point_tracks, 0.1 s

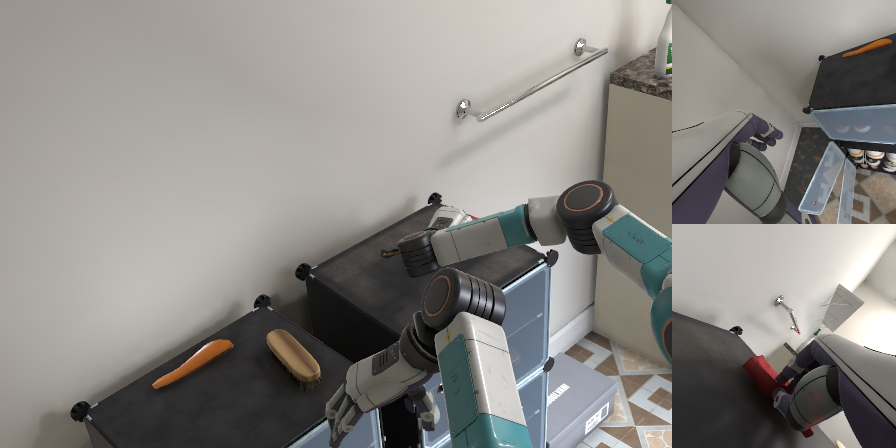R 246 29 1833, 39 37 84, 26 -92 29, 0, tips 16 45 118, 22 58 122, 4 55 122, -13 52 119, -28 54 107. L 58 250 1107, 10 84 54, 99 -5 -11, 93, tips 15 10 122, 21 -103 119, 4 -105 123, -13 -106 119, -28 -102 98. Camera 1057, -10 -84 -54
0: (436.2, 214.9, 1.733)
1: (452.4, 241.5, 1.830)
2: (454.5, 232.6, 1.836)
3: (0.016, 0.045, 0.118)
4: (0.022, 0.058, 0.122)
5: (0.004, 0.055, 0.122)
6: (-0.013, 0.052, 0.119)
7: (-0.028, 0.054, 0.107)
10: (373.2, 349.4, 1.042)
11: (426.3, 420.8, 1.101)
12: (336.2, 423.6, 1.113)
13: (0.015, 0.010, 0.122)
14: (0.021, -0.103, 0.119)
15: (0.004, -0.105, 0.123)
16: (-0.013, -0.106, 0.119)
17: (-0.028, -0.102, 0.098)

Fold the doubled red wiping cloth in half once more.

0: (429.6, 219.8, 1.720)
1: (445.3, 246.1, 1.818)
2: (447.3, 237.0, 1.824)
3: (0.018, 0.060, 0.110)
4: (0.021, 0.045, 0.117)
5: (0.005, 0.049, 0.119)
10: (373.2, 349.6, 1.042)
11: (426.3, 421.0, 1.100)
12: (336.2, 423.8, 1.113)
